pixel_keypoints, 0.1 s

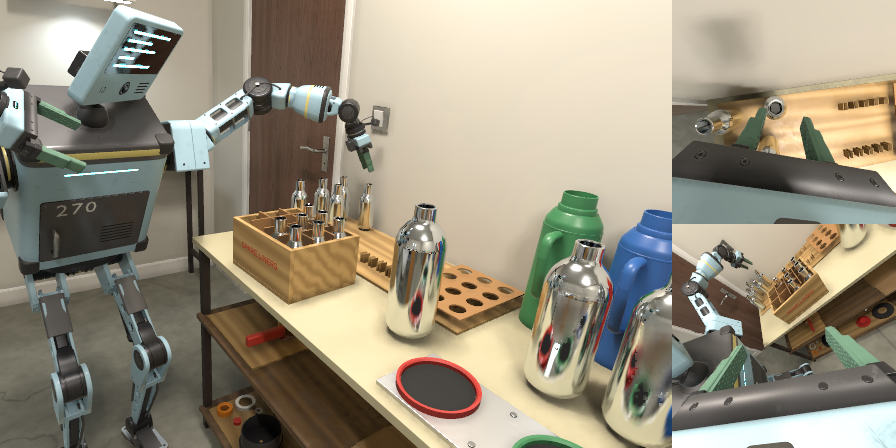R -476 -146 798, 55 29 79, 39 74 -54, 110. L 113 -204 1560, 33 86 40, 28 31 -91, 48. Base. Camera 542, 8 -95 -32

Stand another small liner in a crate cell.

R164331500 L523375513537424515530419513 B500500500
